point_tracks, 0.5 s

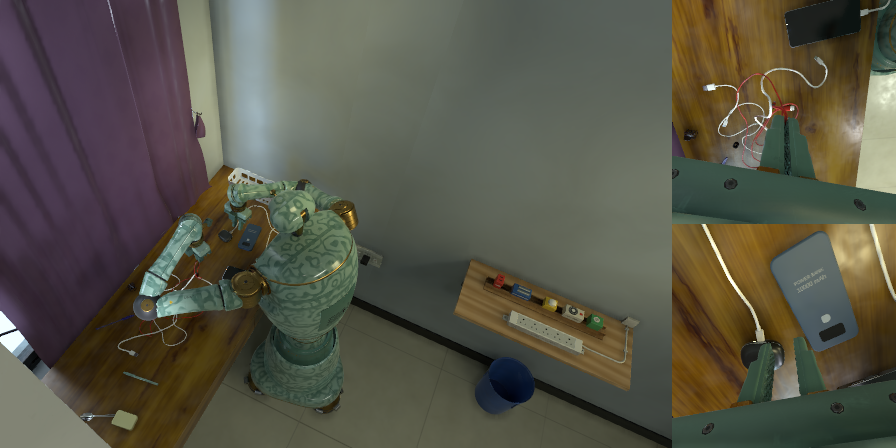R -434 7 2174, -17 65 75, 86 47 -22, 22. L -510 126 1839, -8 56 82, 75 58 -33, 2. Base. Camera 2120, 12 -59 -80
0: (237.2, 206.4, 2.084)
1: (232.9, 222.4, 2.178)
2: (240.5, 226.8, 2.169)
10: (193.5, 239.6, 1.740)
11: (200.6, 258.6, 1.835)
12: (196.6, 255.0, 1.843)
base: (0.000, 0.000, 0.000)

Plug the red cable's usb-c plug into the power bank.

0: (237.1, 206.4, 2.084)
1: (232.8, 222.4, 2.178)
2: (240.5, 226.8, 2.169)
10: (194.1, 238.1, 1.736)
11: (202.1, 256.7, 1.832)
12: (197.9, 253.0, 1.840)
